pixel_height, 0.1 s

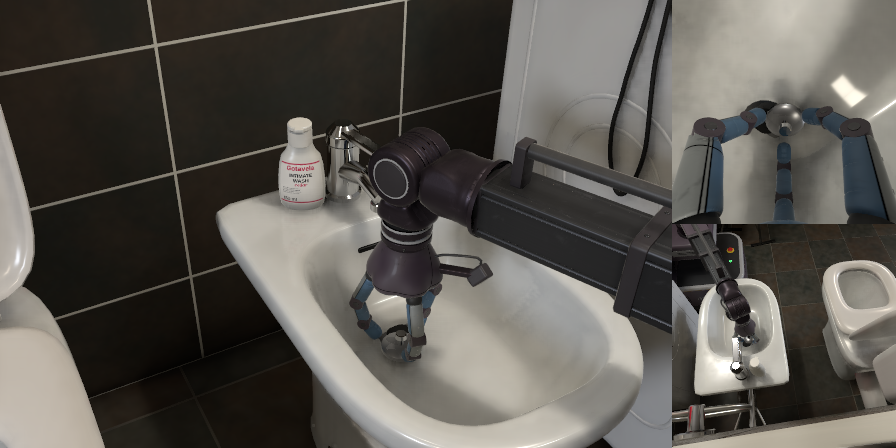R 77 654 701, 0 100 0, -72 0 -69, 48, tips 0 -32 146, 28 16 146, -28 16 146. Camera 680, 0 57 82, 100 1 0

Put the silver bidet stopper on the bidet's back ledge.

R400334025500500500498t500503500i498499500m502499500
